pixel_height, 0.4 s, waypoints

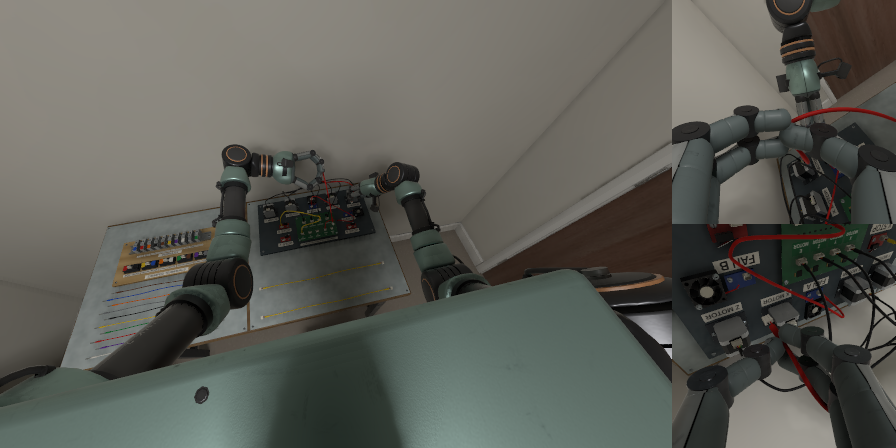R 64 661 511, -53 79 31, -85 -48 -23, 0, tips 0 -8 146, 12 4 148, -12 1 146. L -37 493 471, 94 31 16, -6 61 -79, 0, tips 0 6 130, 12 -3 131, -12 -3 131. Base. Camera 812, 0 86 51, 100 0 0

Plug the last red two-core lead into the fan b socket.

R349202099500508499501t500506497i500493497m500498499 L315185256501495501501t500485488i500512492m500512491 B500500500
